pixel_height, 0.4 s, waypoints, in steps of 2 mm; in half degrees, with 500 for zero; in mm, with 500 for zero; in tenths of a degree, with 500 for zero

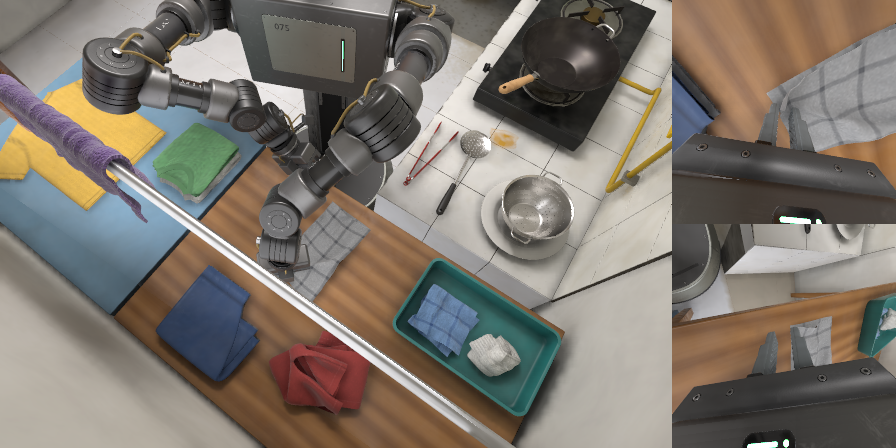R -56 916 495, 52 82 -25, 74 -58 -36, 20. L -131 947 258, -8 100 -1, 97 8 21, 16. Base. Camera 1751, -1 93 38, 100 1 0

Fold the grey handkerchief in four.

L271263407499499501500 B500500500
